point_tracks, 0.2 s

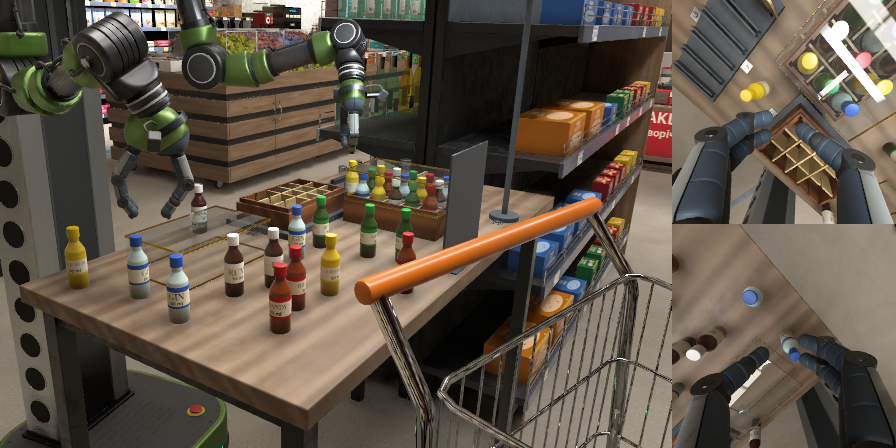R -281 -26 918, -17 95 27, -94 -7 -34, 32, tips 0 -25 146, 12 24 147, -12 24 147. L 34 -188 1429, -2 89 46, 11 46 -88, 25, tips 0 22 145, 12 -21 146, -12 -21 146. Base. Camera 1283, 3 -95 -32
0: (156.5, 127.3, 0.885)
1: (166.8, 207.3, 0.926)
2: (131.0, 204.5, 0.909)
3: (0.000, -0.025, 0.146)
4: (0.012, 0.024, 0.147)
5: (-0.012, 0.024, 0.147)
10: (350.9, 92.7, 1.374)
11: (350.8, 146.4, 1.409)
12: (348.1, 139.8, 1.449)
13: (0.000, 0.022, 0.145)
14: (0.012, -0.021, 0.146)
15: (-0.012, -0.021, 0.146)
base: (0.000, 0.000, 0.000)

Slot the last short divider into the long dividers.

0: (156.7, 127.3, 0.886)
1: (167.0, 207.4, 0.927)
2: (130.9, 204.5, 0.909)
10: (369.3, 91.2, 1.400)
11: (369.5, 143.9, 1.436)
12: (362.9, 137.6, 1.474)
14: (0.012, -0.020, 0.146)
